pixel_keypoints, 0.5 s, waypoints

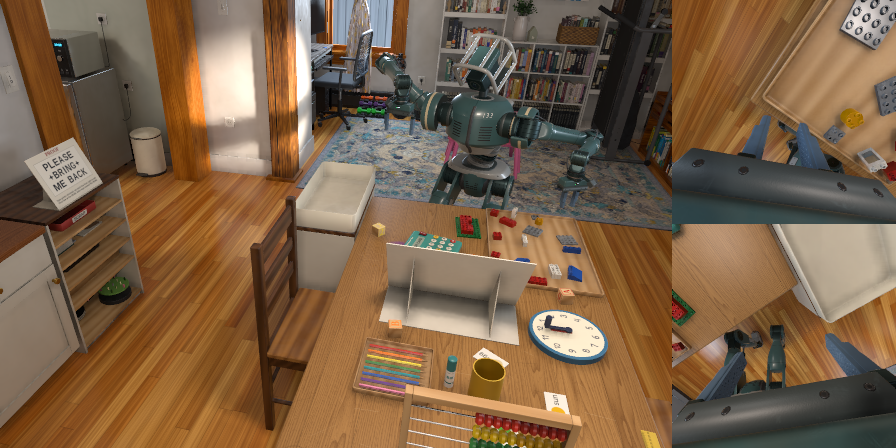R 278 -419 2191, -1 87 49, -85 -27 46, 110. L 980 -84 2092, -1 87 50, -98 8 -17, 37. Base. Camera 1768, 1 -87 -49

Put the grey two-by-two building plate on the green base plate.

R563318500 L736431500722470500735468500 B446483394
